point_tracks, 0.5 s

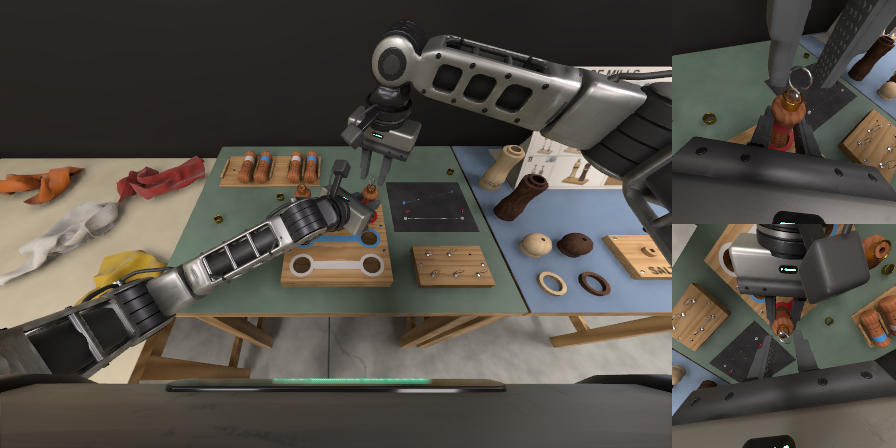R 77 -99 460, -2 57 82, -88 -40 25, 26. L 78 -55 525, 62 -24 74, 71 58 -40, 27. Base. Head 0 55. Camera 487, 0 -57 -82
0: (383.9, 119.2, 0.361)
1: (382.9, 178.6, 0.454)
2: (362.0, 170.9, 0.466)
10: (336.7, 209.9, 0.435)
11: (376.1, 205.1, 0.515)
12: (360.7, 194.4, 0.534)
base: (0.000, 0.000, 0.000)
head: (0.001, 0.959)

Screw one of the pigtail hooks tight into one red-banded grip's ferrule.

0: (384.9, 118.7, 0.362)
1: (376.9, 174.3, 0.461)
2: (367.5, 175.3, 0.459)
10: (336.7, 209.9, 0.435)
11: (374.4, 204.0, 0.517)
12: (362.3, 195.5, 0.532)
